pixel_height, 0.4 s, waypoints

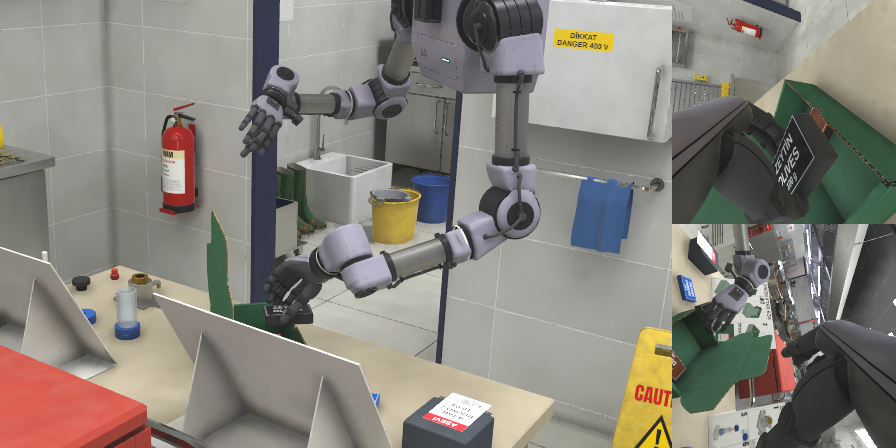R -172 471 1994, -52 74 -43, 33 -30 -90, 96, tips 15 -12 123, 26 105 124, 5 106 125, -16 106 122, -40 102 103. L -77 717 1675, -59 80 -13, 17 -3 -99, 51, tips 15 -13 124, 23 -79 125, 5 -79 125, -13 -73 122, -34 -73 109. Base. Camera 857, 1 30 95, 100 -4 0

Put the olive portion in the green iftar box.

R250150386500500500500t500500500r500500500 L253333084503489503485t502480497i499512498m500508498r500500500l500500500
